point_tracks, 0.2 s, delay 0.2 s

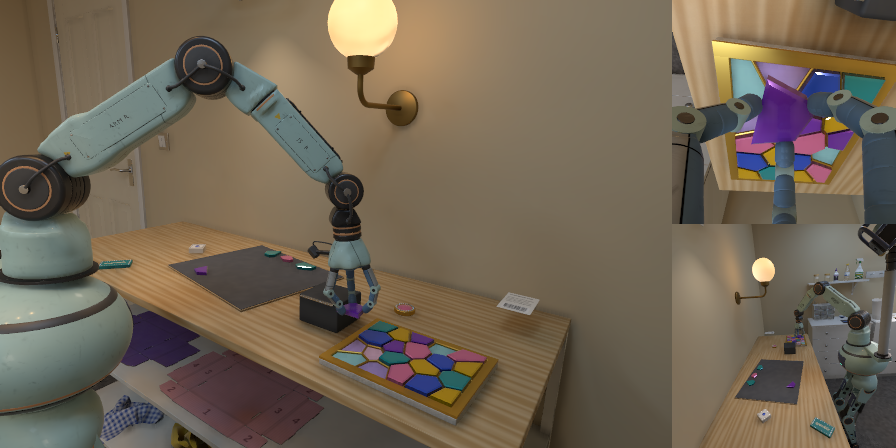R 37 176 911, 8 98 19, 86 -17 48, 42, tips 0 -28 146, 26 15 147, -25 16 146. Base. Camera 493, 2 -97 -23
0: (347.8, 250.5, 0.888)
1: (339.8, 307.6, 0.895)
2: (363.9, 300.2, 0.926)
3: (0.000, -0.028, 0.146)
4: (0.026, 0.015, 0.147)
5: (-0.025, 0.016, 0.146)
base: (0.000, 0.000, 0.000)

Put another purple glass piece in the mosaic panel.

0: (367.2, 278.6, 0.819)
1: (363.8, 339.8, 0.827)
2: (380.7, 331.4, 0.856)
3: (0.000, -0.019, 0.144)
4: (0.015, 0.009, 0.142)
5: (-0.015, 0.009, 0.143)
